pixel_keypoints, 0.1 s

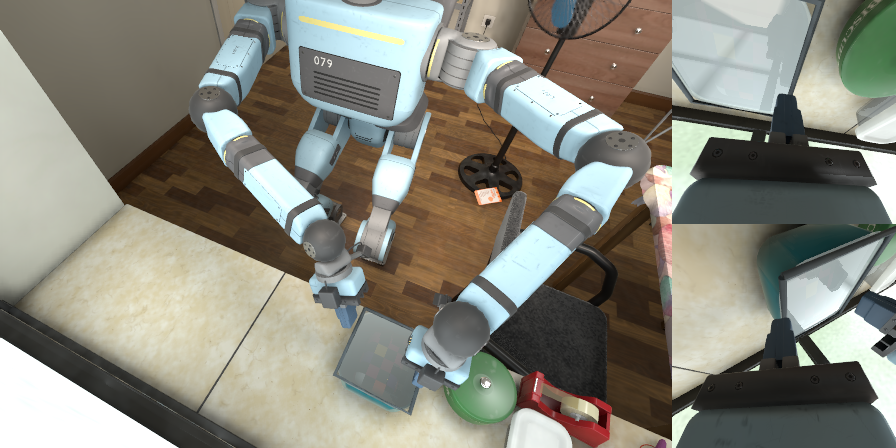R 25 185 686, 27 90 35, 86 -6 -50, 0. L 153 269 620, -15 69 71, 90 40 -19, 0. Camera 771, 3 -60 -80

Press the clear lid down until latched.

R503561521515644495524644495 L601687505580739495570731495
